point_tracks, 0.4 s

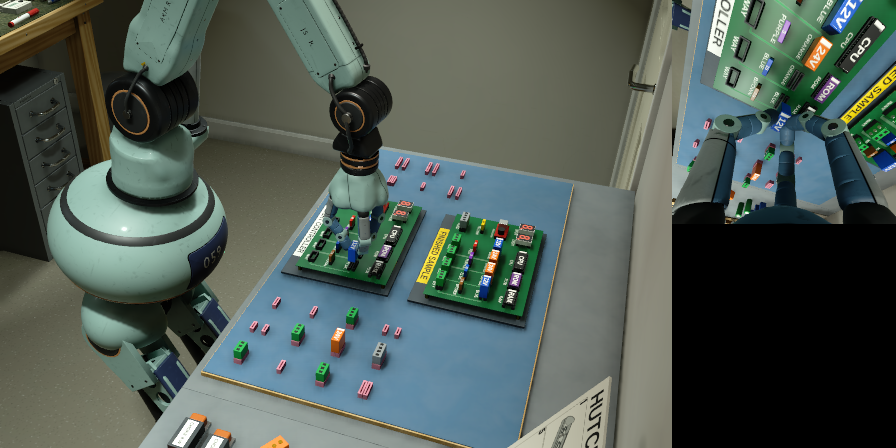R 34 35 1273, -1 83 56, 94 19 -27, 6, tips 0 -15 145, 5 8 142, -5 8 142. Base. Camera 1684, 1 -83 -56
0: (357.8, 182.0, 1.205)
1: (348.3, 242.4, 1.276)
2: (363.3, 245.6, 1.269)
3: (0.000, -0.015, 0.145)
4: (0.005, 0.008, 0.142)
5: (-0.005, 0.008, 0.142)
base: (0.000, 0.000, 0.000)

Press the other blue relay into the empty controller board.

0: (357.8, 183.6, 1.212)
1: (339.7, 241.6, 1.287)
2: (372.0, 248.4, 1.273)
3: (0.000, 0.020, 0.120)
4: (-0.026, -0.015, 0.108)
5: (0.026, -0.015, 0.108)
